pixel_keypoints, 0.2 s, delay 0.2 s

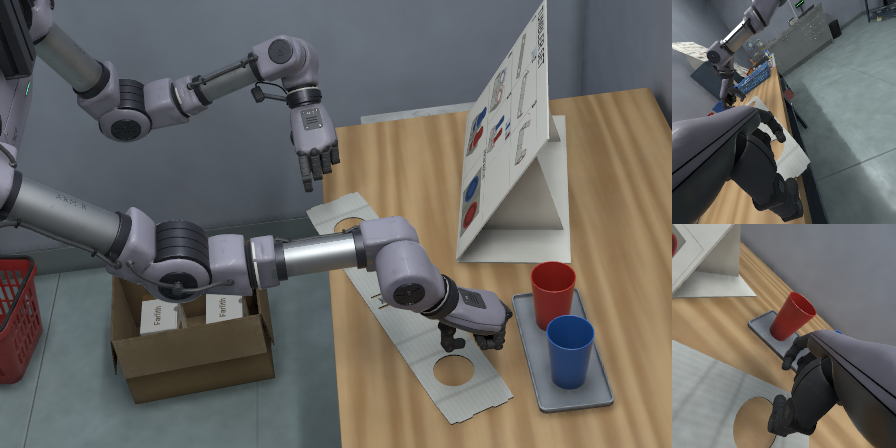R 215 182 1596, 12 75 66, 96 -25 11, 21, tips 16 22 109, 23 72 110, 5 44 74, -11 40 66, -27 38 60. L -45 -78 1919, 12 83 55, -18 -53 83, 33, tips 16 -14 111, 24 -80 112, 5 -43 74, -11 -40 66, -27 -38 59. Base. Camera 1253, -12 -75 -66

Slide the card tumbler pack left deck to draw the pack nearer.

R637613512628699512650690511t500500500i500500500m500500500r500500500l500500500 L468368510474443508479462511t500500500i500500500m500500500r500500500l500500499 B500500500
